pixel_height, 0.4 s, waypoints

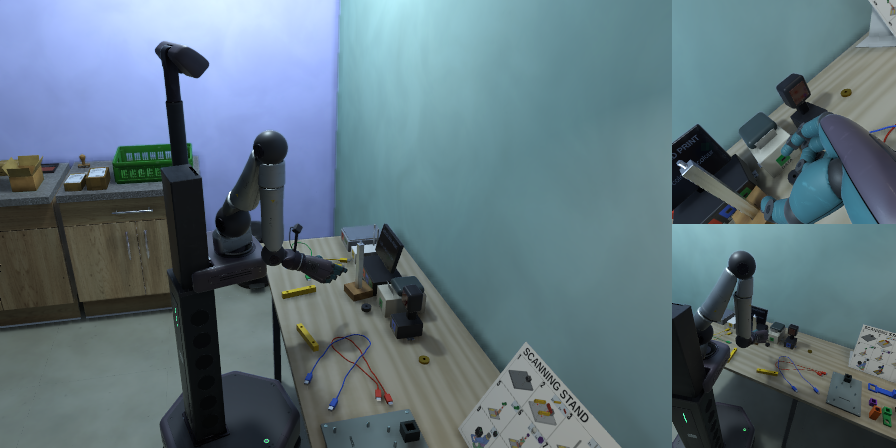R 26 909 1578, 54 46 71, 78 4 -62, 33, tips 15 14 124, 16 79 125, 6 44 75, -10 40 66, -22 39 60. Base. Camera 1096, 1 43 90, 100 -2 0

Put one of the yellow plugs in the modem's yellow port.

R336261182465512529485t500508500i499488500m500499500r500500500l500500500 B500500500
